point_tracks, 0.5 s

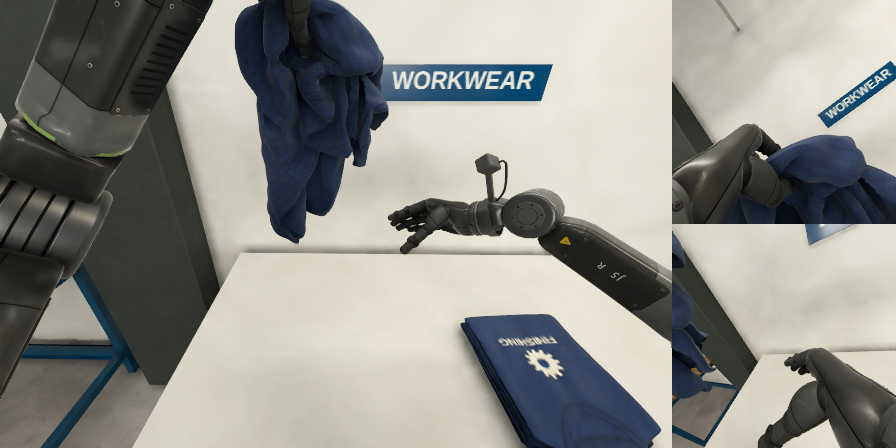R 128 16 557, -83 49 27, 0 -48 88, 96, tips 15 -12 123, 21 106 124, 4 106 125, -13 107 122, -28 104 102. L -41 -258 378, 8 27 96, -8 96 -26, 10, tips 17 -26 125, 22 -51 126, 7 -50 127, -13 -49 122, -27 -49 110. Base. Head 0 29. Camera 709, 0 -88 -48
0: (455.2, 200.8, 0.525)
1: (405.2, 247.0, 0.506)
2: (393.4, 217.7, 0.608)
3: (0.015, -0.012, 0.123)
4: (0.021, 0.106, 0.124)
5: (0.004, 0.106, 0.125)
6: (-0.013, 0.107, 0.122)
7: (-0.028, 0.104, 0.102)
10: (281.2, -82.4, 0.263)
11: (303.6, 42.9, 0.374)
12: (305.9, 26.0, 0.382)
13: (0.017, -0.026, 0.125)
14: (0.022, -0.051, 0.126)
15: (0.007, -0.050, 0.127)
16: (-0.013, -0.049, 0.122)
17: (-0.027, -0.049, 0.110)
base: (0.000, 0.000, 0.000)
head: (-0.001, 0.500)

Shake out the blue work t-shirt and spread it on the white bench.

0: (439.4, 235.9, 0.563)
1: (385.1, 263.2, 0.525)
2: (377.1, 232.1, 0.627)
10: (281.0, -82.8, 0.263)
11: (303.9, 39.9, 0.375)
12: (305.4, 28.2, 0.380)
13: (0.019, -0.062, 0.111)
14: (0.019, -0.032, 0.117)
15: (0.005, -0.039, 0.121)
16: (-0.012, -0.043, 0.120)
